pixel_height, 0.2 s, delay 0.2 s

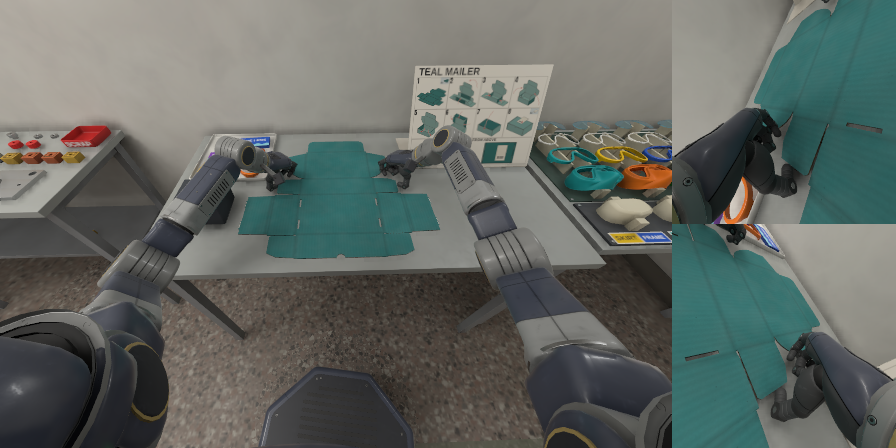R 181 517 599, -5 100 7, -64 -8 77, 29, tips 14 16 107, 16 76 107, 6 44 75, -10 40 66, -21 39 60. L -172 514 590, -11 98 19, -59 9 -80, 29, tips 13 -16 107, 16 -76 108, 6 -43 74, -10 -40 66, -21 -39 60. Base. Head 7 51. Camera 517, 0 78 63, 100 0 0

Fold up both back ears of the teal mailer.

R389176021503498503498t505502499i500500500m500500500r500500500l500500500 L284177023499503493499t505499499i500500500m500500500r500500499l500500500 B500500500
